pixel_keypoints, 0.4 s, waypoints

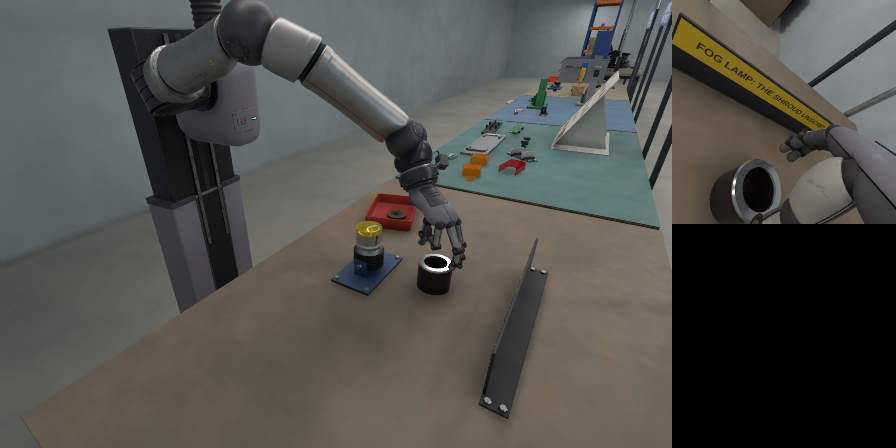R 177 46 607, 3 89 46, 42 40 -81, 74, tips 12 -4 105, 20 82 105, 6 82 105, -8 34 55. Base. Camera 396, -2 -89 -46

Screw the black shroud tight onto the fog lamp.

R605476534582547532617590529t500499500i500500500m500500500r500500500 B500500500
